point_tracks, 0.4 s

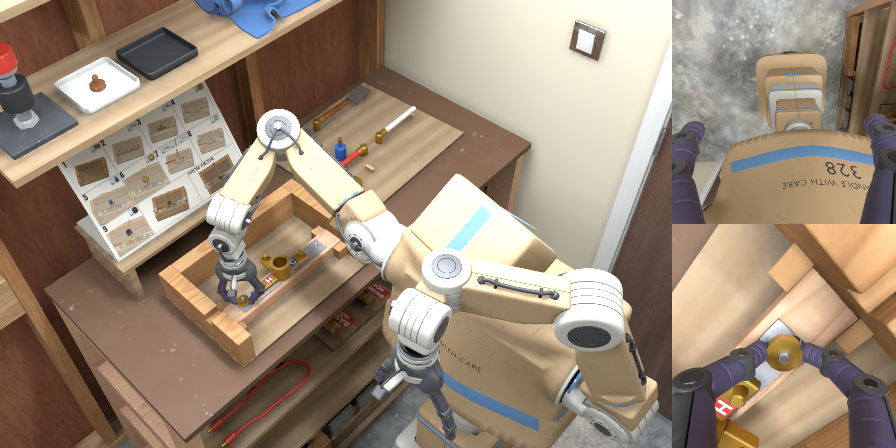R -222 180 1716, 4 67 74, -100 0 6, 22, tips 0 -19 145, 0 19 146. L 125 287 1156, 5 67 74, -71 -50 50, 126, tips 0 75 146, 0 -74 147. Base. Camera 1446, -4 -67 -74
0: (234.6, 267.1, 1.627)
1: (250.7, 298.8, 1.715)
2: (233.3, 298.7, 1.717)
3: (0.000, -0.019, 0.145)
4: (0.000, 0.019, 0.146)
10: (415.9, 362.3, 1.067)
11: (379.6, 374.5, 1.192)
12: (448.9, 431.4, 1.119)
13: (0.000, 0.075, 0.146)
14: (0.000, -0.074, 0.147)
base: (0.000, 0.000, 0.000)

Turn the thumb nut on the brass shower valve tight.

0: (234.4, 266.9, 1.627)
1: (250.9, 298.6, 1.715)
2: (232.9, 298.4, 1.717)
3: (0.000, -0.022, 0.146)
4: (0.000, 0.021, 0.146)
10: (415.9, 362.1, 1.068)
11: (379.6, 374.4, 1.193)
12: (448.9, 431.2, 1.119)
